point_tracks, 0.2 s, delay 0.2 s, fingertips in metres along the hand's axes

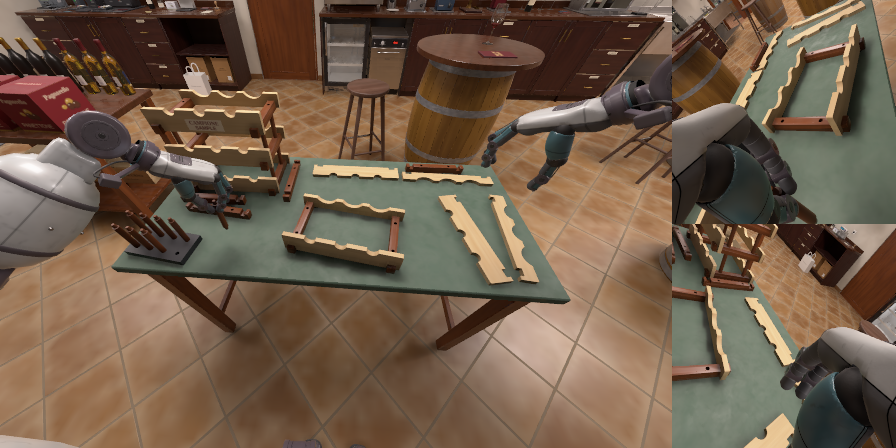R 400 -122 517, 0 64 77, -57 -63 52, 84, tips 21 5 153, 30 110 155, 6 110 154. L -328 -48 612, 0 65 76, -88 36 -31, 3, tips 22 -47 152, 30 -68 154, 6 -72 154. Base. Head 5 50. Camera 593, 0 -64 -77
0: (548.5, 116.7, 0.425)
1: (533.9, 181.6, 0.490)
2: (489.1, 158.3, 0.544)
3 thumb: (0.021, 0.005, 0.153)
4 index: (0.030, 0.110, 0.155)
5 middle: (0.006, 0.110, 0.154)
10: (192.3, 168.4, 0.521)
11: (209.0, 206.7, 0.609)
12: (217.8, 203.9, 0.616)
13 thumb: (0.022, -0.047, 0.152)
14 index: (0.030, -0.068, 0.154)
15 middle: (0.006, -0.072, 0.154)
base: (0.000, 0.000, 0.000)
head: (0.084, 0.874)

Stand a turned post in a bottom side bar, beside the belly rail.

0: (548.6, 116.9, 0.425)
1: (533.9, 181.8, 0.490)
2: (489.0, 158.3, 0.545)
10: (235.5, 156.9, 0.544)
11: (246.5, 194.9, 0.634)
12: (253.6, 192.6, 0.640)
13 thumb: (0.022, -0.058, 0.149)
14 index: (0.029, -0.063, 0.152)
15 middle: (0.006, -0.067, 0.152)
head: (0.082, 0.873)
